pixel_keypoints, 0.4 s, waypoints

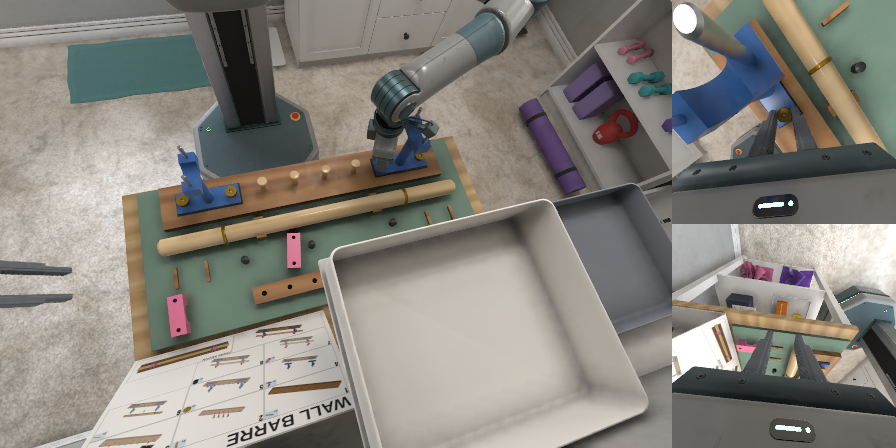R -518 114 577, 29 19 94, -25 -93 27, 39. L 123 -167 815, 6 26 96, -22 94 -25, 27. Base. Camera 772, 11 -30 -95

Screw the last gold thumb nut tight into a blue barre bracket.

R149592507235631496233554514 L550370500541424497548388504 B500500500
